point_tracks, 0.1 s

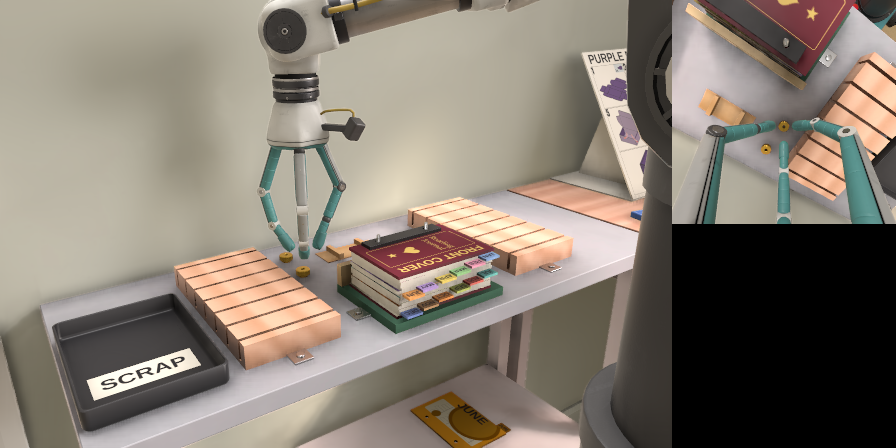R -45 30 822, 3 94 35, -82 22 -52, 30, tips 0 -21 199, 18 11 199, -19 11 200. Base. Camera 1144, -2 -94 -35
0: (298.7, 161.2, 0.780)
1: (317.6, 240.1, 0.835)
2: (287.4, 248.5, 0.809)
3: (0.000, -0.021, 0.199)
4: (0.018, 0.011, 0.199)
5: (-0.019, 0.011, 0.200)
base: (0.000, 0.000, 0.000)

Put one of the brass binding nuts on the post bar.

0: (297.0, 162.6, 0.781)
1: (315.8, 240.9, 0.837)
2: (286.3, 249.7, 0.810)
3: (0.000, -0.022, 0.199)
5: (-0.018, 0.010, 0.199)
